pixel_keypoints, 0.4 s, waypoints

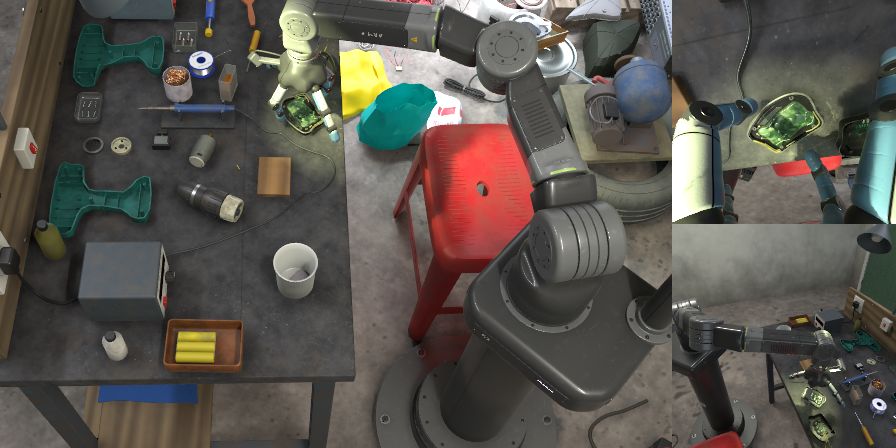R -70 -245 1613, -5 52 85, 81 -49 34, 84, tips 0 -50 147, 115 0 129, 0 50 146, -115 0 129. Camera 1293, 5 -52 -85

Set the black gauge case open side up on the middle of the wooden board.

R466272511443348510487314511t500500500i499500501m500500500r500500500
